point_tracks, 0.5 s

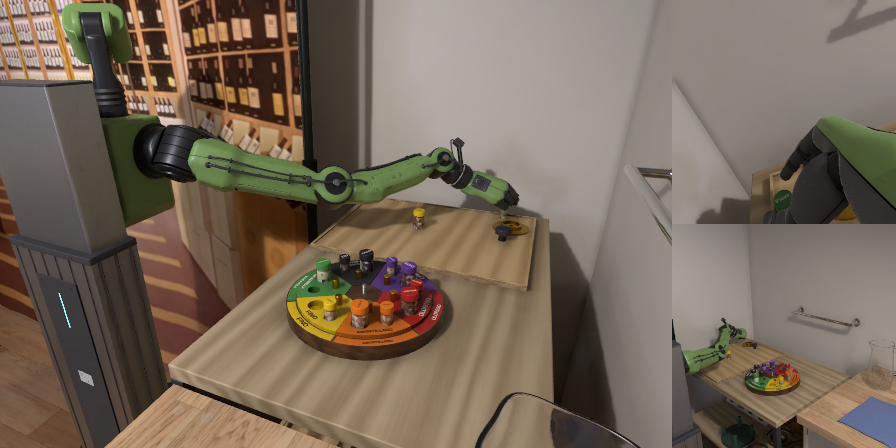R 451 -66 1125, 62 37 69, 64 28 -72, 22, tips 15 21 125, 15 73 126, 6 44 74, -10 41 66. Base. Camera 444, -2 -92 -38
0: (487.1, 178.7, 1.041)
1: (496.5, 196.6, 1.140)
2: (511.0, 200.3, 1.110)
3: (0.015, 0.021, 0.125)
4: (0.015, 0.073, 0.126)
5: (0.006, 0.044, 0.074)
6: (-0.010, 0.041, 0.066)
base: (0.000, 0.000, 0.000)

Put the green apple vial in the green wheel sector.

0: (486.2, 184.8, 1.047)
1: (495.6, 202.0, 1.145)
2: (510.0, 205.9, 1.115)
6: (-0.010, 0.041, 0.065)
